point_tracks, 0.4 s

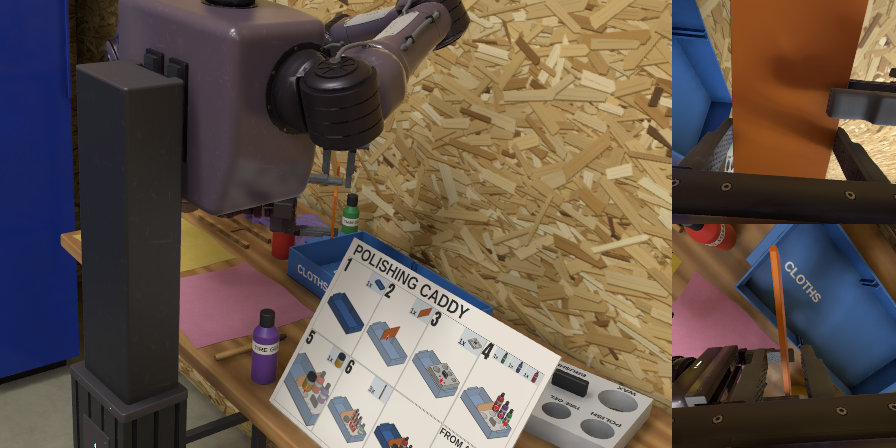R 2 -86 1740, -8 92 39, 100 9 0, 32. L -3 -32 1715, 100 9 -1, 8 -92 -39, 93. Base. Camera 846, 8 -92 -39
0: (341.5, 119.2, 1.693)
1: (322.7, 177.3, 1.740)
2: (349.5, 179.8, 1.740)
10: (271.1, 200.3, 1.716)
11: (335.8, 178.5, 1.693)
12: (330.9, 233.1, 1.737)
base: (0.000, 0.000, 0.000)

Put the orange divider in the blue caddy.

0: (340.9, 127.0, 1.699)
1: (322.9, 184.8, 1.746)
2: (348.1, 187.2, 1.746)
10: (271.0, 200.8, 1.716)
11: (335.4, 181.5, 1.695)
12: (331.0, 231.2, 1.735)
